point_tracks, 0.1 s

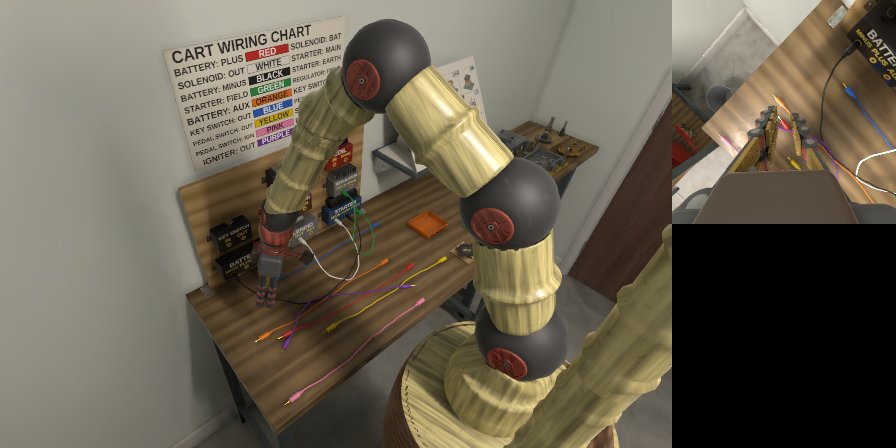R -178 185 989, -21 75 63, 4 -63 77, 21. Camera 1833, 1 -76 -65
0: (270.3, 262.9, 0.914)
1: (264.2, 301.4, 0.973)
2: (267.0, 289.1, 1.005)

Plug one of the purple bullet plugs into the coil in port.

0: (282.4, 274.3, 0.890)
1: (278.2, 315.5, 0.944)
2: (276.6, 302.8, 0.975)
